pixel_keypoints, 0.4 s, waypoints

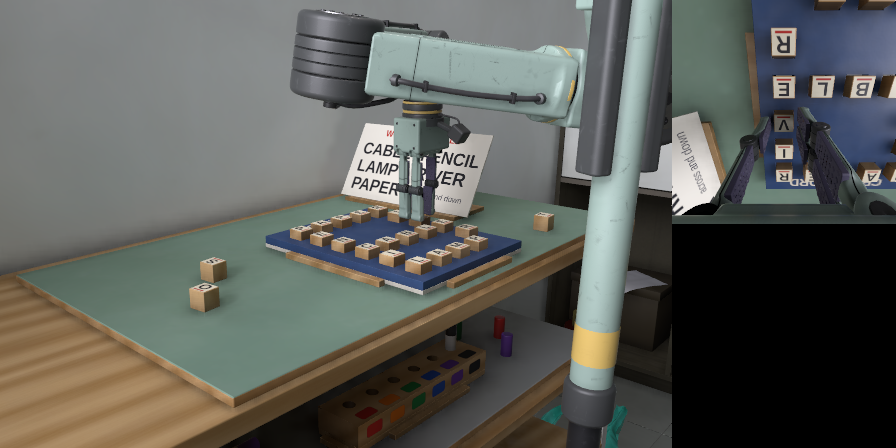R 139 -30 1126, 1 96 26, -70 19 -69, 33. Base. Camera 335, -1 -96 -27

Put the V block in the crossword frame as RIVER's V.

R593299471608406485574418459 B500500500
